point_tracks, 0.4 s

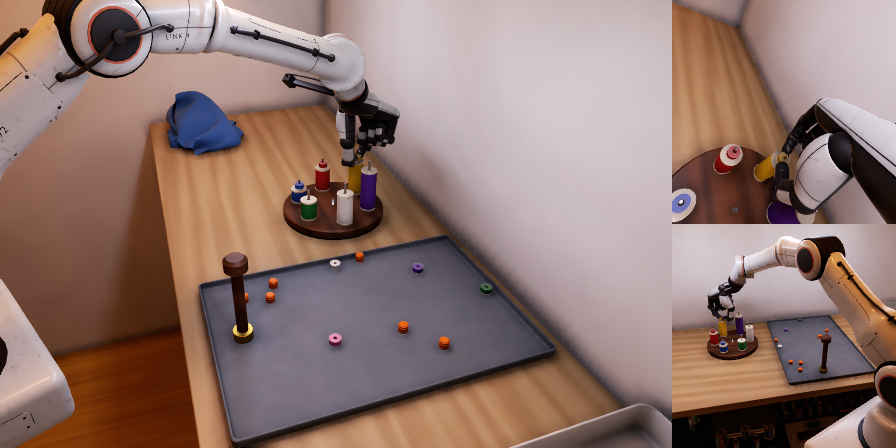R 49 -138 1174, 1 83 55, 47 -49 73, 5, tips 25 47 154, 25 84 156, 9 64 89, -15 61 79, -31 60 72. Base. Camera 603, 1 -85 -53
0: (358.4, 108.7, 1.108)
1: (354.9, 162.7, 1.165)
2: (359.9, 158.2, 1.184)
3: (0.025, 0.047, 0.154)
4: (0.025, 0.084, 0.156)
5: (0.009, 0.064, 0.089)
6: (-0.015, 0.061, 0.079)
7: (-0.031, 0.060, 0.072)
base: (0.000, 0.000, 0.000)

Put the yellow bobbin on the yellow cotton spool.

0: (358.5, 109.1, 1.109)
1: (354.2, 163.8, 1.163)
2: (360.5, 158.0, 1.186)
3: (0.024, 0.043, 0.154)
4: (0.024, 0.089, 0.156)
7: (-0.030, 0.059, 0.073)
